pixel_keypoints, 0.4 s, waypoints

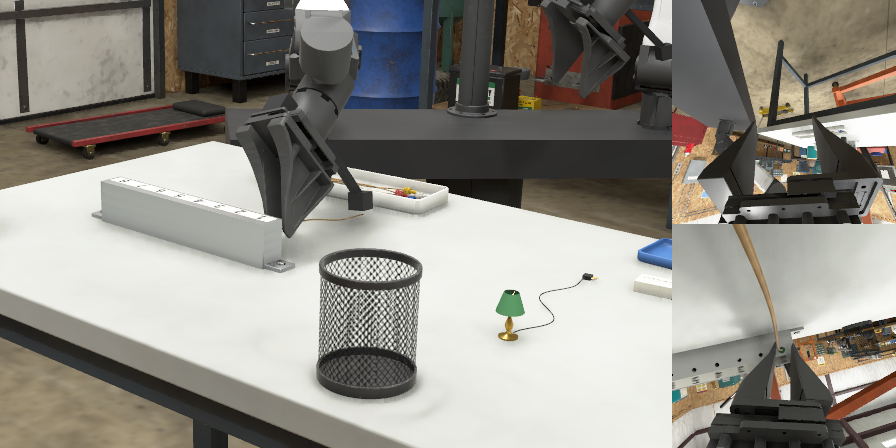R -57 4 1197, -38 73 -57, 77 -9 -63, 20. L 350 -209 1657, -64 76 12, 33 41 -85, 75. Camera 389, 3 -95 -30

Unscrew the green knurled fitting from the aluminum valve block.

R482397511438518505463502505 L787193500
